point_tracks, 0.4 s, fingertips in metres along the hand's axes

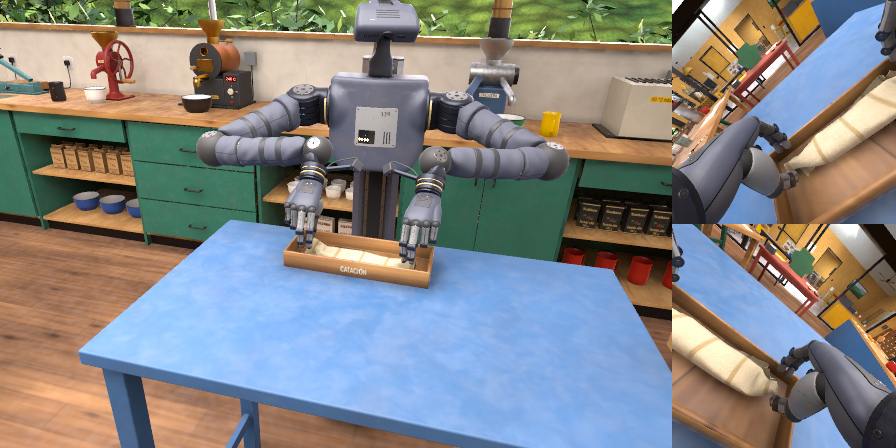R -63 36 1074, -6 97 25, -21 23 -95, 35, tips 15 22 124, 24 72 125, 6 72 125, -10 41 63, -21 39 59. L 164 66 1020, -7 97 25, 34 -22 92, 35, tips 15 -22 124, 23 -72 126, 6 -73 125, -10 -41 63, -21 -39 59. Base. Camera 533, 2 -91 -42
0: (310.5, 187.5, 1.044)
1: (310.9, 235.3, 1.100)
2: (304.6, 241.6, 1.048)
3 thumb: (0.015, 0.022, 0.124)
4 index: (0.024, 0.072, 0.125)
5 middle: (0.006, 0.072, 0.125)
6 ring: (-0.010, 0.041, 0.063)
7 little: (-0.021, 0.039, 0.059)
10: (415.6, 199.7, 0.990)
11: (411.9, 249.5, 1.046)
12: (407.0, 256.4, 0.995)
13 thumb: (0.015, -0.022, 0.124)
14 index: (0.023, -0.072, 0.126)
15 middle: (0.006, -0.073, 0.125)
16 ring: (-0.010, -0.041, 0.063)
17 little: (-0.021, -0.039, 0.059)
base: (0.000, 0.000, 0.000)

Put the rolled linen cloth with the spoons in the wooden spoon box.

0: (304.7, 162.4, 1.032)
1: (306.9, 210.1, 1.097)
2: (300.4, 217.0, 1.046)
4 index: (0.024, 0.073, 0.126)
5 middle: (0.006, 0.071, 0.125)
6 ring: (-0.010, 0.041, 0.065)
10: (426.6, 175.1, 0.969)
11: (422.5, 225.1, 1.033)
12: (418.0, 232.6, 0.985)
14 index: (0.024, -0.072, 0.126)
15 middle: (0.006, -0.072, 0.125)
16 ring: (-0.010, -0.041, 0.066)
